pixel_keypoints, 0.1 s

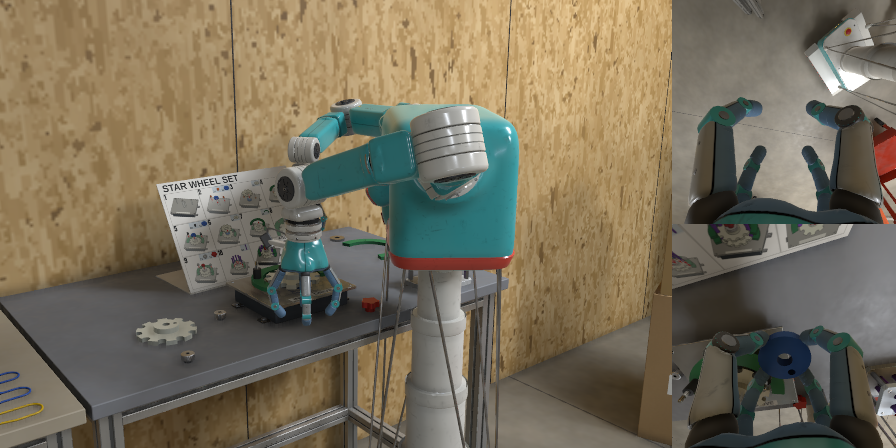R -81 17 1909, 0 96 26, 95 8 -31, 50, tips 0 -30 123, 32 0 123, 0 33 123, -31 0 123. L -52 145 1228, 1 97 25, -9 -25 97, 66, tips 0 40 123, 39 0 123, 0 -39 123, -40 0 123. Base. Camera 1494, 0 -97 -25

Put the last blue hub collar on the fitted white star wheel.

R464441472454509465476509478t500512496i483500495m498481494r518500494 L467524500467612502470641498t500500500i500500500m500501500r500500500 B500500500
